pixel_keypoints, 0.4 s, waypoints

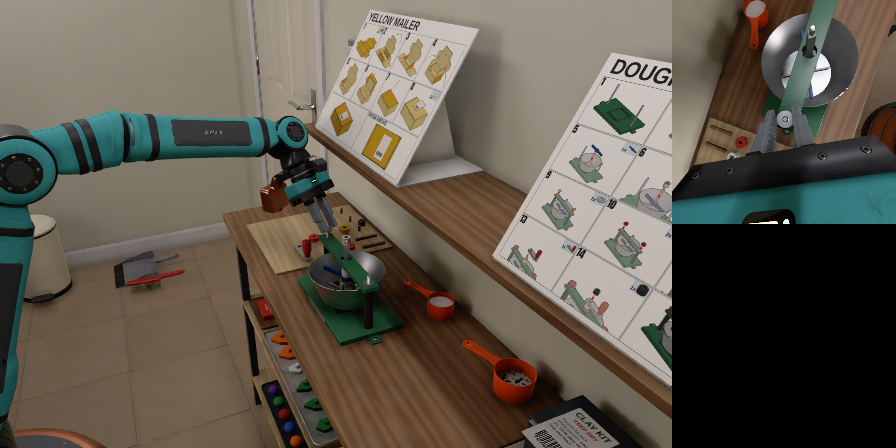R -20 2 1263, 43 89 10, -61 38 -70, 22. Base. Camera 722, -2 -89 -45

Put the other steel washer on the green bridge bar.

R468437505495502502486510506 B500501500
